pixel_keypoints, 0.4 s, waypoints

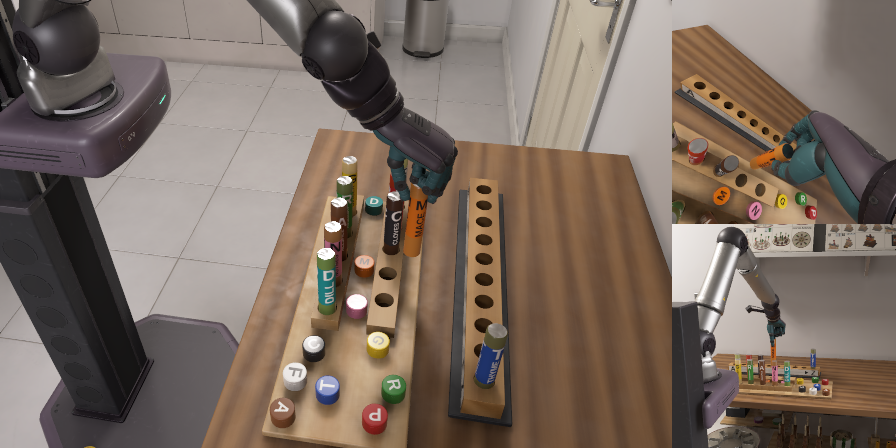R 113 -42 799, 1 76 65, 99 10 -13, 11, tips 15 28 124, 16 63 126, 7 44 64, -10 41 57, -22 41 52. Base. Camera 685, -1 -76 -65

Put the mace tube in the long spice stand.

R664361501640472500656475502t502511497i501489497m500500500r500502499l500500500 B500500500
